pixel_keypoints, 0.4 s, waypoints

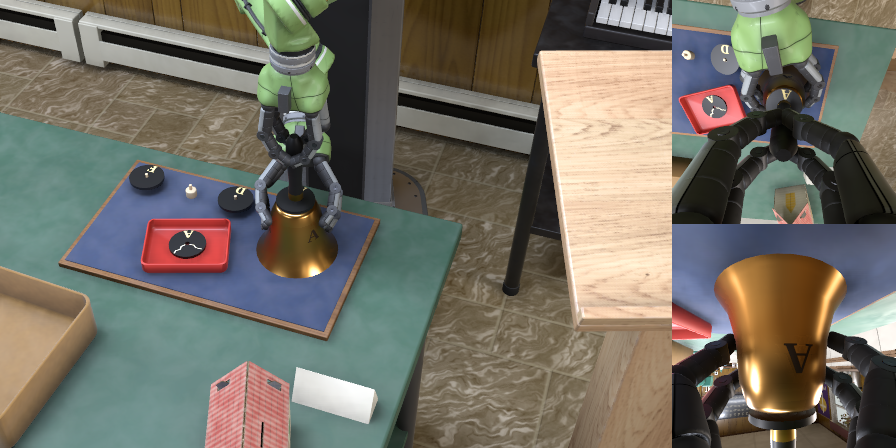R -58 -6 1423, -4 98 -18, 100 3 -2, 79, tips 19 -49 147, 18 46 146, -18 40 147, -18 -43 147. L -58 -104 1325, -1 71 70, 97 18 -16, 0, tips 19 3 146, 18 -6 147, -18 -5 145, -18 4 145. Base. Camera 1065, 1 -71 -70

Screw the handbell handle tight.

R464380501434492500488495500t500521499i500465494m500474495r500531494 L455284500461394496455382503t500469476i500546461m500542465r500457464
